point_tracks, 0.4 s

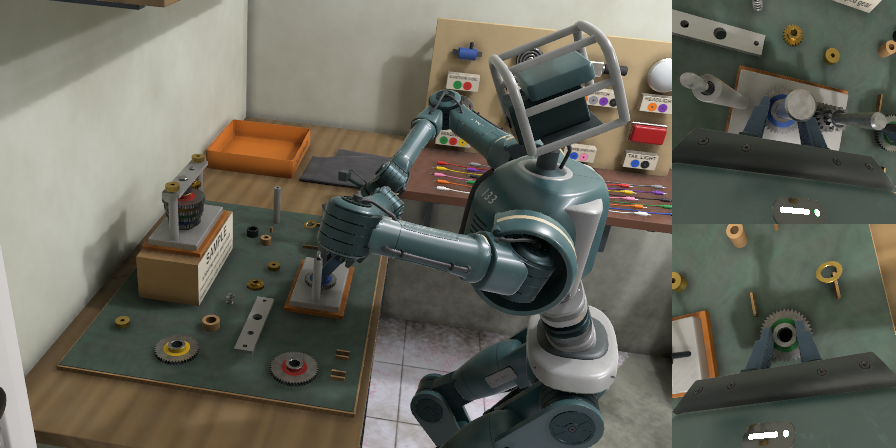R -2 29 1650, -62 65 44, 14 -46 88, 31. L -30 100 1428, -62 66 44, 14 -45 88, 38. Base. Camera 825, 8 -88 -46
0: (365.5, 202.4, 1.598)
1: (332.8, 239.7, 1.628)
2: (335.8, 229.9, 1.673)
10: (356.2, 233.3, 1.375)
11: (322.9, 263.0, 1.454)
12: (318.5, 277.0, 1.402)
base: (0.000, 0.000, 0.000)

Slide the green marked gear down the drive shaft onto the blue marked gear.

0: (365.8, 197.4, 1.591)
1: (334.1, 232.0, 1.635)
2: (335.3, 228.2, 1.653)
10: (372.2, 215.9, 1.351)
11: (337.5, 247.0, 1.429)
12: (333.6, 260.7, 1.378)
